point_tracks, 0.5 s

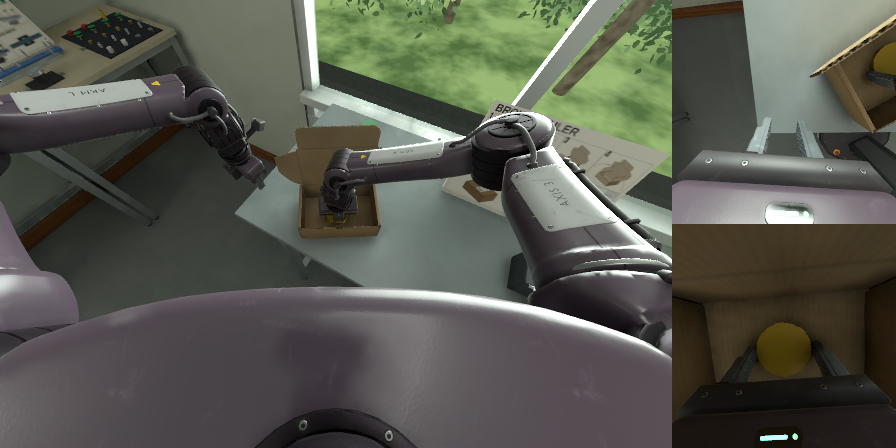R 4 -35 756, -1 20 98, 100 -4 2, 80. L -236 -126 654, -1 32 95, 79 58 -19, 36. Base. Head 0 63. Camera 680, 0 -45 -89
0: (337.0, 202.4, 0.639)
1: (321.5, 213.3, 0.755)
2: (351.0, 212.1, 0.757)
10: (237.6, 154.7, 0.540)
11: (261.2, 185.1, 0.649)
12: (247.5, 174.6, 0.659)
base: (0.000, 0.000, 0.000)
head: (0.000, 1.101)

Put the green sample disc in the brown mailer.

0: (337.3, 202.6, 0.639)
1: (319.6, 213.5, 0.756)
2: (353.5, 212.2, 0.758)
10: (237.7, 154.7, 0.541)
11: (261.2, 185.0, 0.649)
12: (247.5, 174.6, 0.660)
head: (0.002, 1.099)
